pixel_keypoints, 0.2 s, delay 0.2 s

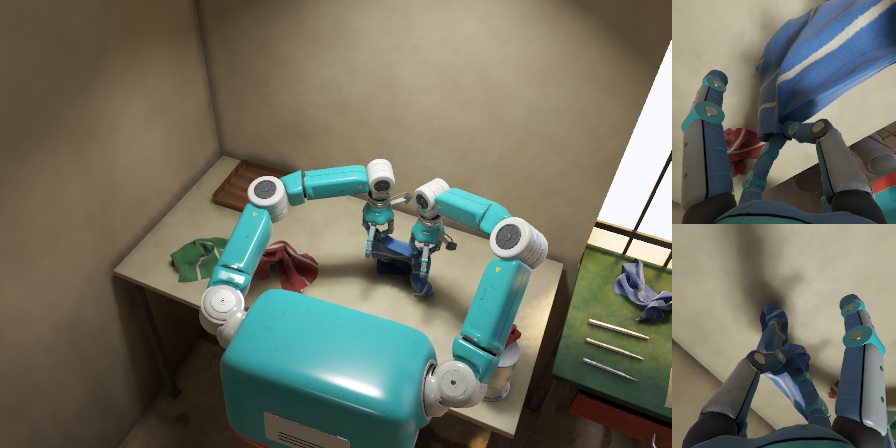R 241 81 1694, 1 71 71, -98 -12 14, 0, tips 0 -1 122, 75 0 122, 0 11 121, -75 0 122. L 114 31 1745, 1 71 71, 93 25 -26, 0, tips 0 7 121, 76 0 122, 0 -4 119, -75 0 122. Base. Camera 1460, 0 -71 -71

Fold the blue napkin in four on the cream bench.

R586521500585568500578566500t500520484i500500500m500472480r500500500 L536492500537539500530537500t500484489i500500500m500522483r500500500 B500500500
